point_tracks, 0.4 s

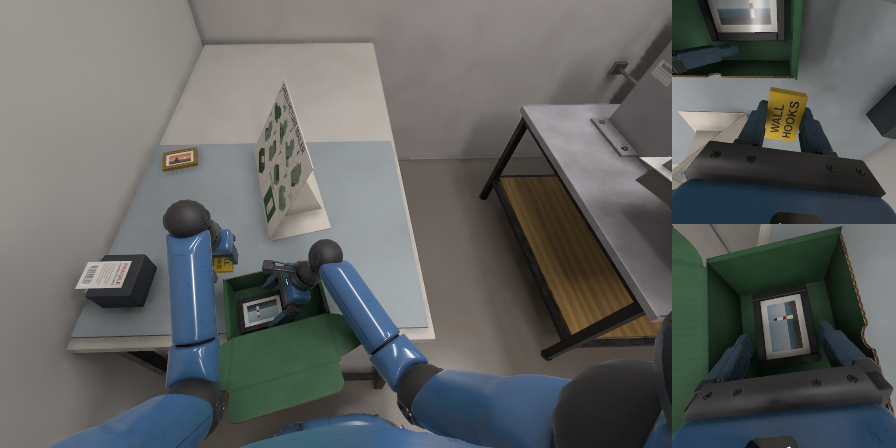R -161 202 808, -62 59 51, -27 -77 57, 94. L -277 85 789, -2 42 91, -100 6 -5, 44. Base. Camera 818, 0 -59 -80
0: (298.0, 279.2, 0.747)
1: (274.8, 324.7, 0.775)
2: (267.9, 283.2, 0.841)
10: (205.9, 239.7, 0.680)
11: (209.4, 258.6, 0.787)
12: (235.8, 256.7, 0.790)
base: (0.000, 0.000, 0.000)

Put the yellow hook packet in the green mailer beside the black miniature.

0: (295.4, 265.3, 0.697)
1: (269.6, 306.3, 0.738)
2: (265.1, 278.3, 0.780)
10: (205.8, 239.7, 0.679)
11: (209.9, 258.5, 0.787)
12: (235.3, 256.7, 0.790)
